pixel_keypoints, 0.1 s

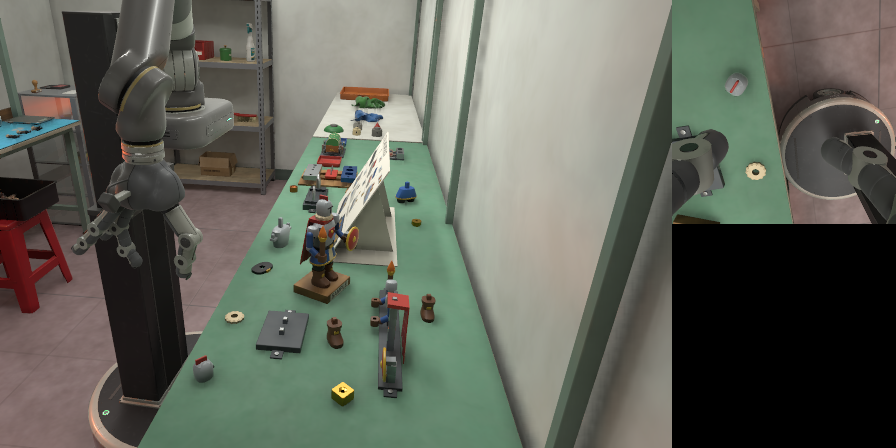R -304 60 812, -6 91 41, -96 -17 24, 69, tips 0 -54 176, 30 123 158, 0 38 178, -30 123 158. Camera 1425, 3 -91 -41

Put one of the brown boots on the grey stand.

R337454518365555529321550503t500511500i500502499m500497500r500502499
